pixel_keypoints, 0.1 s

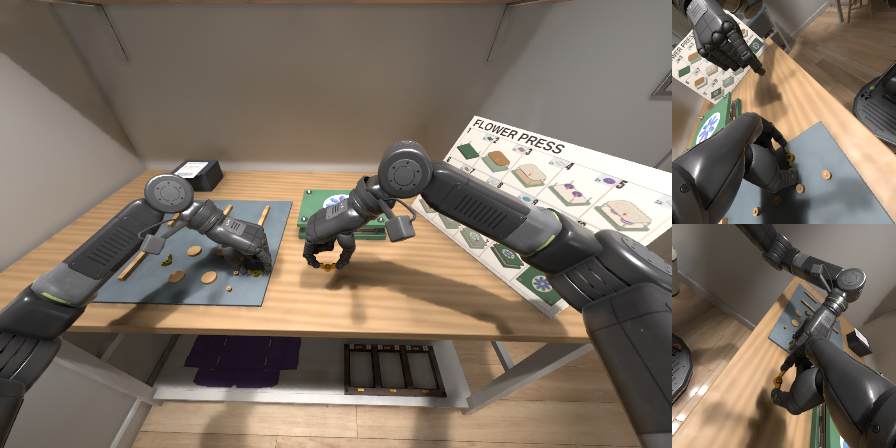R -15 75 430, -3 76 65, -100 -4 0, 16, tips 15 25 124, 15 69 125, 6 45 63, -10 42 56, -22 42 51. L -185 105 510, 3 76 64, -100 1 4, 23, tips 15 -20 125, 15 -73 125, 6 -43 74, -10 -40 66, -22 -39 59. Base. Head 0 30. Camera 436, 0 -76 -65

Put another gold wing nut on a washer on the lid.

R492483500496558500486556500t501509498i501490498m500500500r500499501l500500500 L402508500410567500427567500t500495500i500505500m500500500r500500500l500500500 B500500500
